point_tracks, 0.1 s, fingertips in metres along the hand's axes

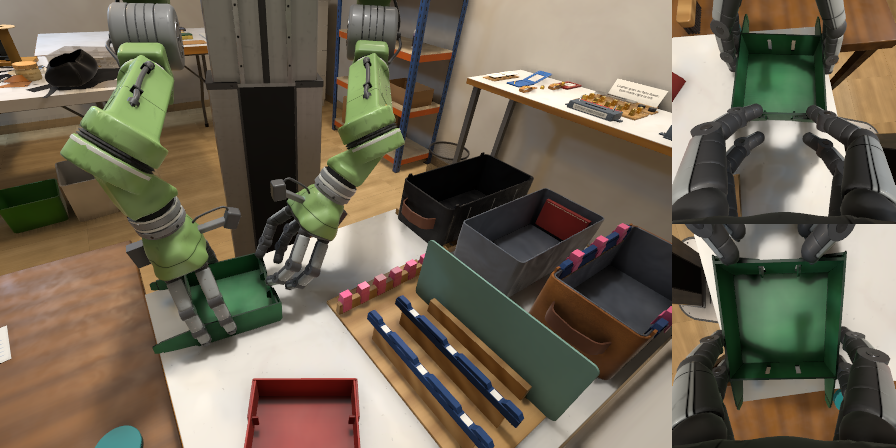R -193 110 537, 14 74 66, 41 57 -72, 120, tips 18 -71 147, 18 66 148, -18 66 149, -18 -70 147. L -96 69 571, -58 77 28, -41 -57 71, 48, tips 18 32 147, 18 -32 147, -18 -31 147, -18 32 147. Base. Camera 455, 5 -79 -60
0: (172.6, 239.6, 0.457)
1: (201.5, 265.2, 0.587)
2: (215.6, 331.8, 0.486)
3 thumb: (0.018, -0.071, 0.147)
4 index: (0.018, 0.066, 0.148)
5 middle: (-0.018, 0.066, 0.149)
6 ring: (-0.018, -0.070, 0.147)
10: (317.7, 207.7, 0.537)
11: (269.8, 252.3, 0.595)
12: (282.1, 280.1, 0.547)
13 thumb: (0.018, 0.032, 0.147)
14 index: (0.018, -0.032, 0.147)
15 middle: (-0.018, -0.031, 0.147)
16 ring: (-0.018, 0.032, 0.147)
base: (0.000, 0.000, 0.000)

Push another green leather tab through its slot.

0: (172.8, 238.6, 0.458)
1: (201.5, 264.0, 0.589)
2: (215.8, 330.9, 0.487)
3 thumb: (0.018, -0.071, 0.148)
4 index: (0.018, 0.067, 0.149)
5 middle: (-0.018, 0.067, 0.149)
6 ring: (-0.018, -0.072, 0.147)
10: (316.2, 202.0, 0.527)
11: (270.4, 243.4, 0.603)
12: (288.9, 284.1, 0.533)
13 thumb: (0.018, 0.050, 0.147)
14 index: (0.018, -0.050, 0.147)
15 middle: (-0.018, -0.050, 0.147)
16 ring: (-0.018, 0.050, 0.147)
